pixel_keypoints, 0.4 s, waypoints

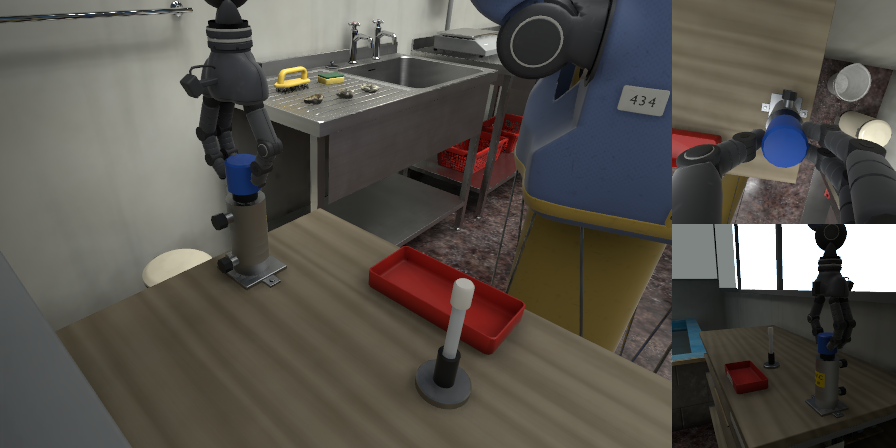R -146 -88 686, -1 86 51, -79 -33 52, 43, tips 0 -34 176, 15 31 177, -15 32 178. Base. Camera 474, 2 -86 -51

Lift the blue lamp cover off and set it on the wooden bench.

R399298498422415518393412478t500522493i500484496m500483495 B500500500
